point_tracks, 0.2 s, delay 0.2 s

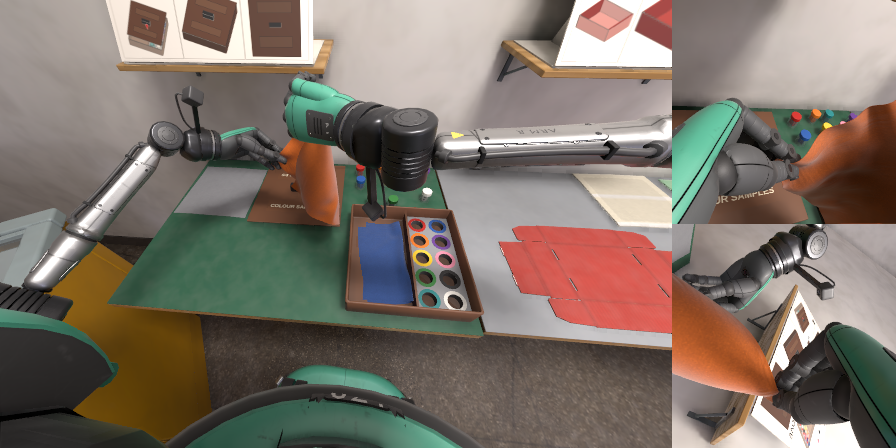R -35 -197 378, -1 -69 72, -100 1 0, 0, tips 11 43 124, 20 48 125, 3 52 126, -12 47 121, -28 49 110. L -130 -157 537, 83 42 36, -10 75 -65, 0, tips 15 -44 125, 23 -52 126, 4 -48 126, -13 -47 122, -28 -49 109. Base. Head 8 46. Camera 560, -1 -62 -78
0: (309.1, 135.8, 0.291)
1: (320.3, 106.3, 0.378)
2: (308.5, 106.4, 0.378)
3: (0.011, 0.043, 0.124)
4: (0.020, 0.048, 0.125)
5: (0.003, 0.052, 0.126)
6: (-0.012, 0.047, 0.121)
7: (-0.028, 0.049, 0.110)
10: (230.6, 128.8, 0.494)
11: (279.6, 159.8, 0.530)
12: (281.7, 155.1, 0.543)
13: (0.015, -0.044, 0.125)
14: (0.023, -0.052, 0.126)
15: (0.004, -0.048, 0.126)
16: (-0.013, -0.047, 0.122)
17: (-0.028, -0.049, 0.109)
base: (0.000, 0.000, 0.000)
head: (0.140, 0.803)

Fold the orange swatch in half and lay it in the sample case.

0: (316.5, 143.7, 0.289)
1: (326.3, 116.8, 0.380)
2: (314.6, 116.9, 0.380)
3: (0.017, 0.063, 0.117)
4: (0.019, 0.037, 0.120)
5: (0.004, 0.045, 0.123)
10: (222.1, 105.3, 0.451)
11: (269.9, 149.7, 0.503)
12: (273.0, 144.6, 0.515)
13: (0.017, -0.067, 0.116)
14: (0.020, -0.036, 0.120)
15: (0.005, -0.041, 0.123)
head: (0.141, 0.803)
